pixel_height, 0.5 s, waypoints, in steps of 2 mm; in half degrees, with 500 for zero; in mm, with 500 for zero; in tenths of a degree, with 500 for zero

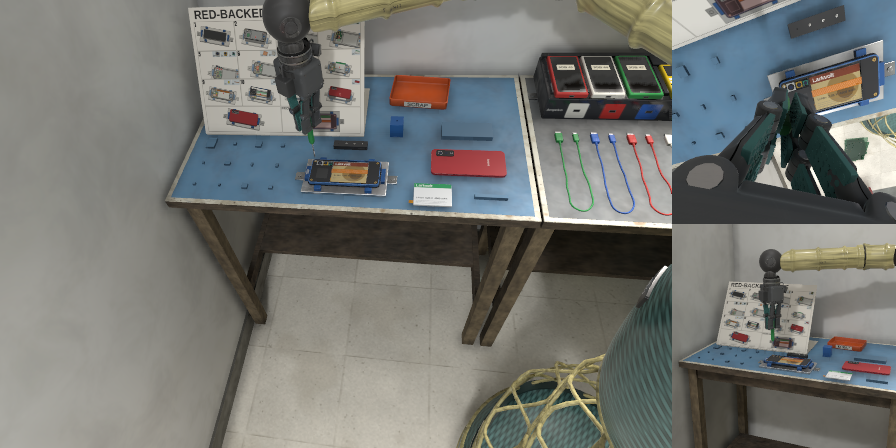R -118 617 729, 1 100 0, 75 -1 -66, 6. Base. Camera 1585, -8 81 59, 100 9 0

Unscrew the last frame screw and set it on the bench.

R308126476500461500494 B500500500
